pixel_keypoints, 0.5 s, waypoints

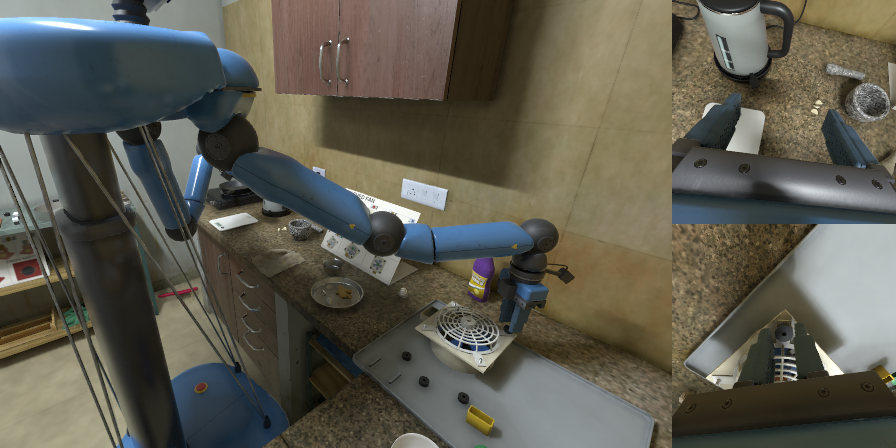R 413 231 738, -3 92 38, 17 38 -91, 26. L -380 -178 1354, 51 48 71, 67 30 -68, 94. Base. Camera 1326, 3 -92 -39

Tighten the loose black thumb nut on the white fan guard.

R686579498662640482683648516 L391412500 B500500500
